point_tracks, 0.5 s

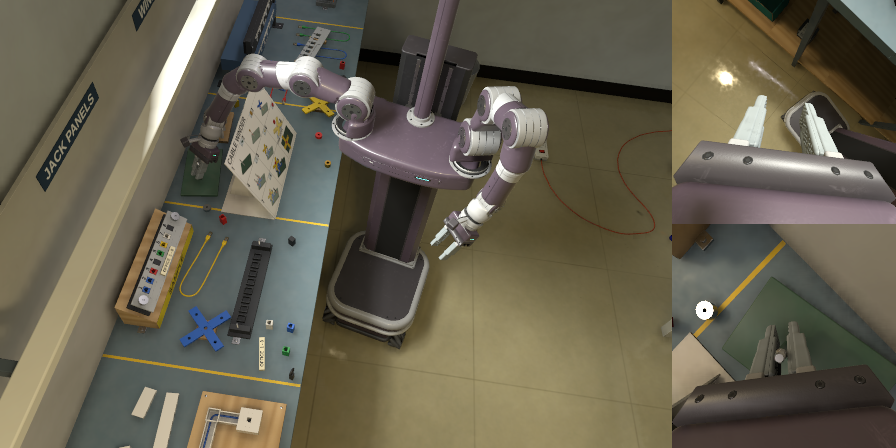R -491 -178 1925, -39 79 48, -74 -58 35, 14. L 311 75 1618, -51 64 57, -38 -77 52, 43. Base. Camera 1553, 6 -57 -82
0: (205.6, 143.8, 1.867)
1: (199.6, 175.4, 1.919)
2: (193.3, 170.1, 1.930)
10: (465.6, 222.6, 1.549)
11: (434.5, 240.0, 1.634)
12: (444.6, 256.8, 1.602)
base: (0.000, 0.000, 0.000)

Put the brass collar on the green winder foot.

0: (206.4, 143.5, 1.865)
1: (202.2, 176.8, 1.914)
2: (191.9, 168.1, 1.933)
10: (466.5, 222.7, 1.549)
11: (435.3, 240.1, 1.634)
12: (445.4, 256.9, 1.602)
